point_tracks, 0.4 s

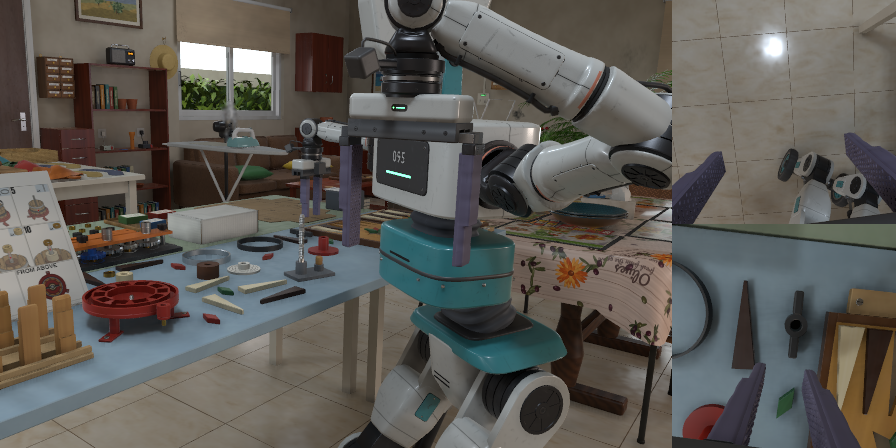R -78 -37 1885, -2 98 20, 65 -14 75, 40. L 76 23 683, -3 98 20, -83 -13 54, 128. Base. Camera 427, 3 -98 -20
0: (310.6, 172.8, 1.860)
1: (303.4, 212.3, 1.862)
2: (316.4, 209.9, 1.907)
10: (407.4, 136.3, 0.659)
11: (347.1, 234.0, 0.723)
12: (464.0, 253.7, 0.643)
base: (0.000, 0.000, 0.000)

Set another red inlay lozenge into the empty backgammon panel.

0: (286.9, 173.9, 1.783)
1: (279.0, 215.0, 1.785)
2: (293.6, 212.7, 1.828)
10: (407.2, 136.5, 0.659)
11: (347.0, 234.2, 0.723)
12: (463.9, 253.9, 0.643)
